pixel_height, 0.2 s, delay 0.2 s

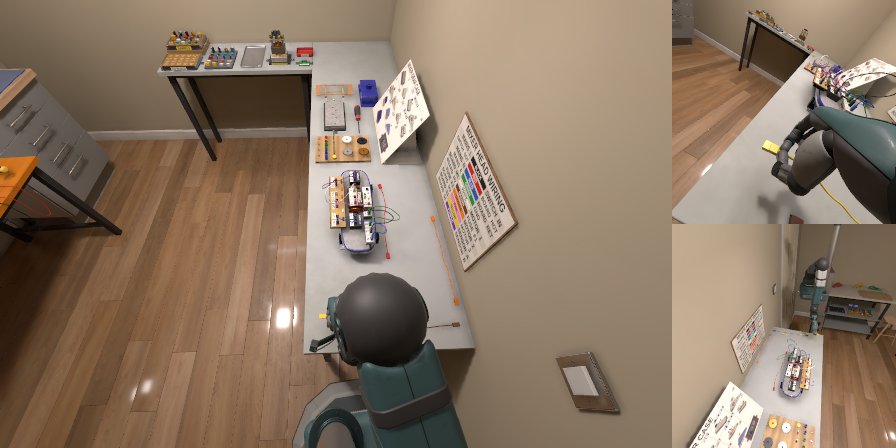R -22 858 197, -24 97 0, 0 0 100, 0, tips 18 40 106, 19 53 107, 7 45 63. Base. Head 82 58. Camera 931, 0 85 53, 100 0 0

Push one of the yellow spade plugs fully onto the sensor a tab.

R329314093500501500500t501513492i503488493m500500500 B500500500
